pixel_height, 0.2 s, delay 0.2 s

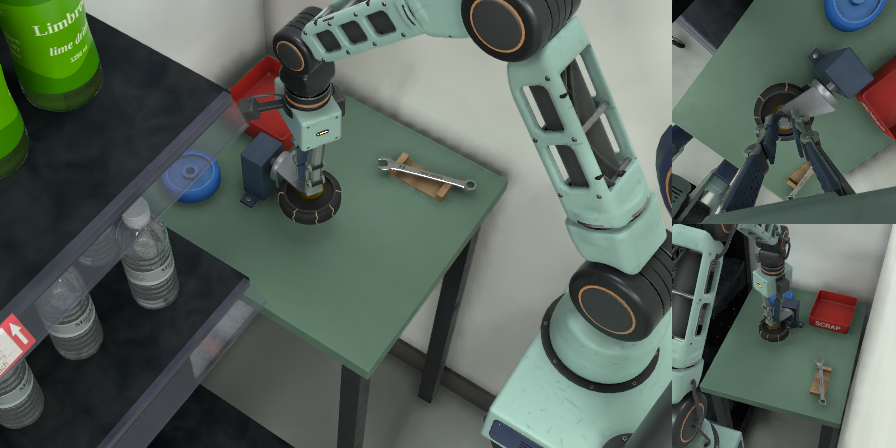R -17 1158 877, 1 100 0, -43 0 90, 21. Camera 1287, 2 83 56, 100 -2 0

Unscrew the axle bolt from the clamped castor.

R308175129501603500500
